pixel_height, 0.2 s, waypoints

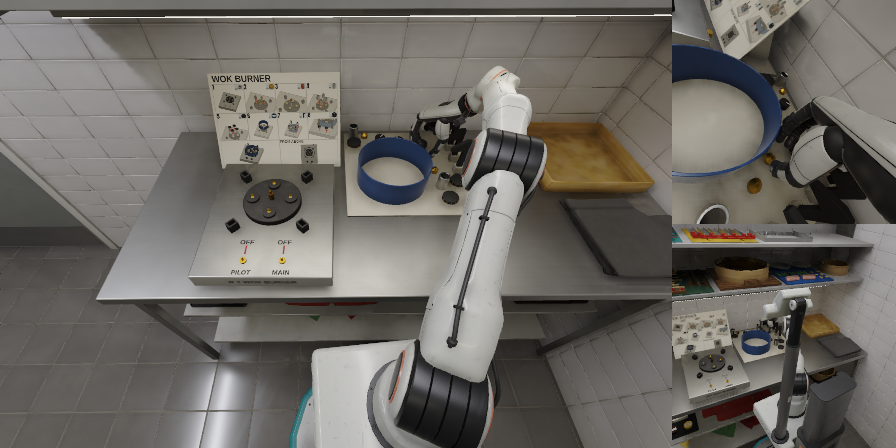R 308 642 817, 0 100 0, -67 0 75, 35, tips 21 38 177, 33 94 178, 9 95 178, -14 57 94, -31 55 85. Base. Camera 711, 0 80 61, 100 0 0

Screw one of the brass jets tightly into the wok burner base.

R425148064499500500500t500500500i500500500m501500500r500500500l500500500
